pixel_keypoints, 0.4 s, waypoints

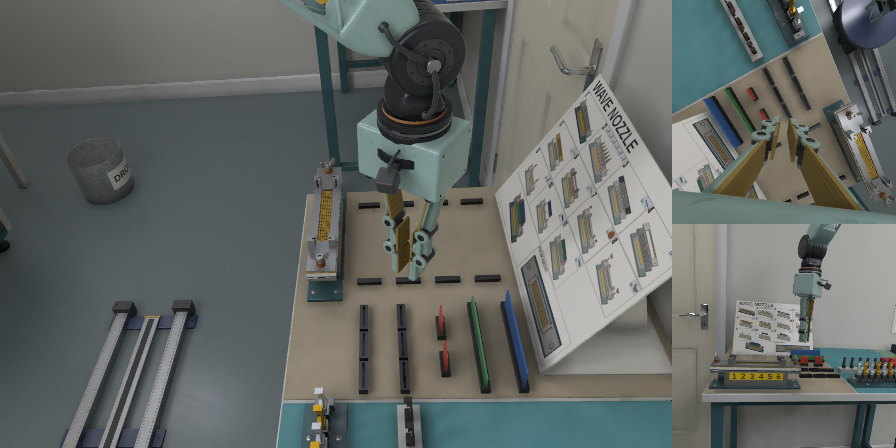R 110 53 849, 6 74 67, -79 -38 48, 16. Camera 766, -9 -74 -67

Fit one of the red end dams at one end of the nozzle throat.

R606494500615583507591581493
